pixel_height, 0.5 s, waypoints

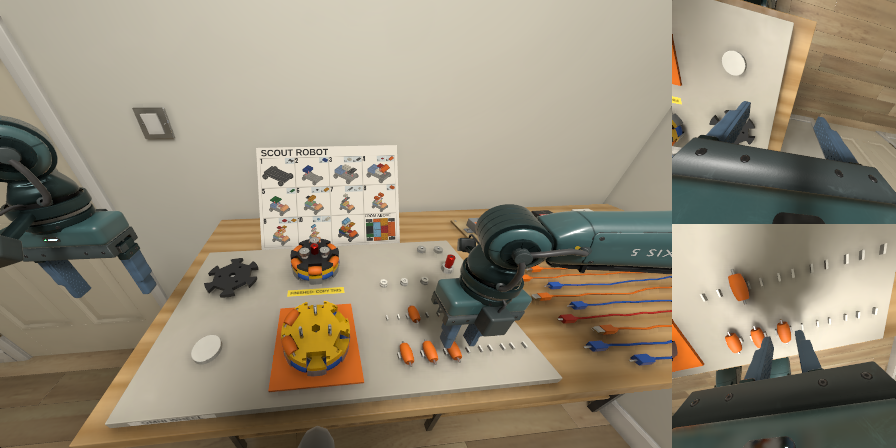R 206 361 217, 0 100 0, 100 0 8, 32. L -347 267 244, 0 100 0, -100 0 -7, 90. Base. Head -4 32. Camera 425, 0 53 85, 100 0 0

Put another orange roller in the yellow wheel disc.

R454345038 L112285158 B500500500 E501501
